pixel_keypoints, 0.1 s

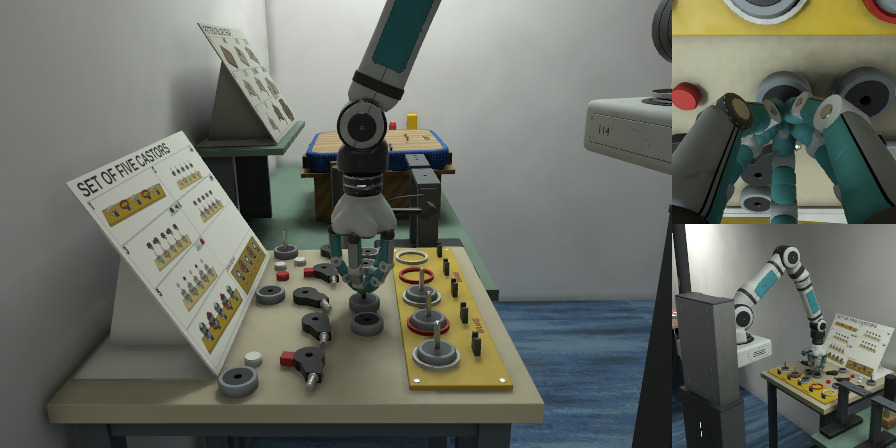R 45 93 853, 3 95 31, -84 20 -51, 5, tips 0 -10 146, 10 -3 147, 6 9 147, -6 9 146, -10 -3 147. Base. Camera 399, -4 -95 -31

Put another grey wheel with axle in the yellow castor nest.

R526478500532582498522587501t500501500i500500500m500499500r501500500l501500500 B500500500
